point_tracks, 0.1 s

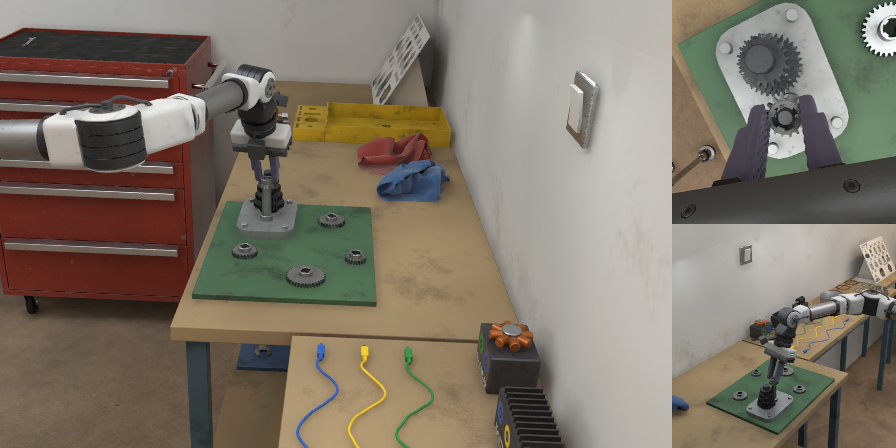R -143 -102 1556, 4 71 71, 97 12 -19, 25. Camera 699, 4 -91 -42
0: (259.2, 127.5, 1.471)
1: (255.6, 172.6, 1.560)
2: (276.4, 175.0, 1.552)

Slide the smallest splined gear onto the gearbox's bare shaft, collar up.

0: (259.1, 137.7, 1.480)
1: (261.2, 182.6, 1.567)
2: (270.5, 183.7, 1.563)
